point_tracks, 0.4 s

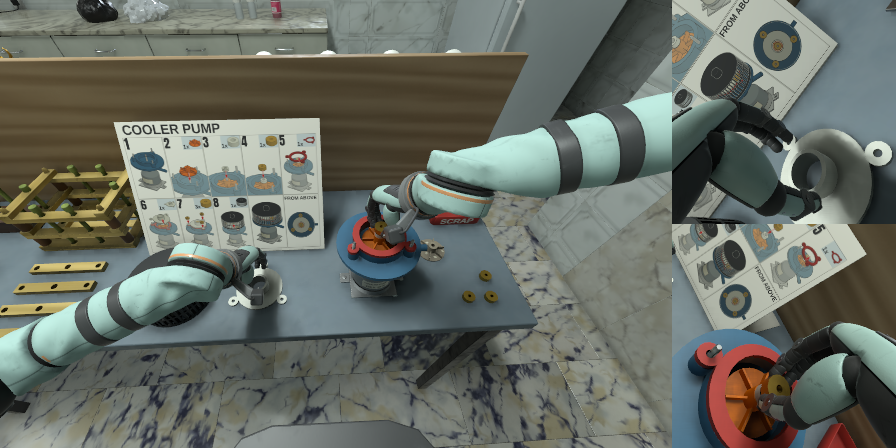R 81 6 488, -1 65 76, -44 -68 58, 15, tips 14 26 104, 19 53 104, 5 54 104. L -168 112 569, -1 66 76, -13 75 -65, 51, tips 13 -8 105, 20 -71 105, 5 -71 105. Base. Head -2 41. Camera 552, 1 -65 -76
0: (391.1, 173.8, 0.397)
1: (385.5, 233.4, 0.478)
2: (374.9, 219.8, 0.498)
3: (0.014, 0.026, 0.104)
4: (0.019, 0.053, 0.104)
5: (0.005, 0.054, 0.104)
10: (239.8, 242.1, 0.478)
11: (248.9, 292.1, 0.546)
12: (259.8, 262.4, 0.592)
13: (0.013, -0.008, 0.105)
14: (0.020, -0.071, 0.105)
15: (0.005, -0.071, 0.105)
base: (0.000, 0.000, 0.000)
head: (-0.041, 0.717)

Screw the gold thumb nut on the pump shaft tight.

0: (390.5, 172.7, 0.399)
1: (378.6, 229.7, 0.483)
2: (380.7, 221.4, 0.496)
3: (0.015, 0.055, 0.091)
4: (0.018, 0.040, 0.099)
5: (0.005, 0.042, 0.099)
10: (239.9, 242.0, 0.479)
11: (248.9, 291.9, 0.546)
12: (259.8, 262.4, 0.592)
13: (0.012, -0.007, 0.105)
